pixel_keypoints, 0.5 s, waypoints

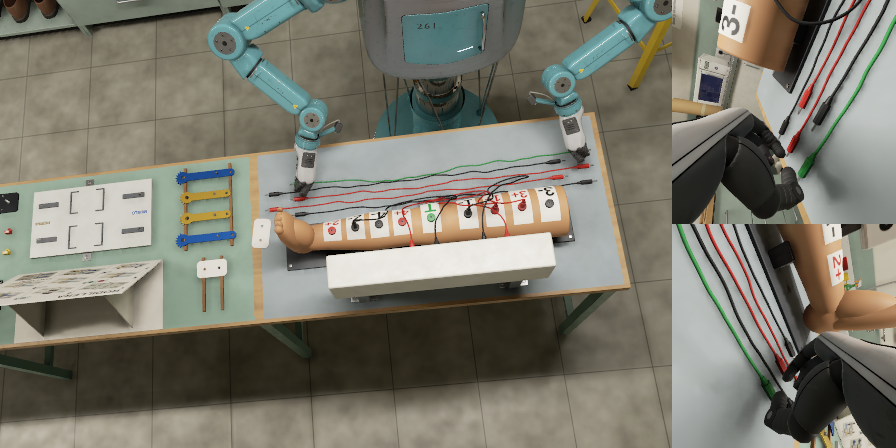R -103 -116 1947, -34 31 89, 5 95 -32, 8, tips 17 30 106, 18 63 107, 7 43 75. L 645 -202 1858, 56 23 80, -6 -95 32, 7, tips 18 -31 106, 18 -63 107, 6 -43 74. Base. Camera 1808, -13 -31 -94

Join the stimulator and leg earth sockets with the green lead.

R475409510463425510463443508t500500500i500499500m500500500 L727369515740382515743400514t500500500i500500500m500500500
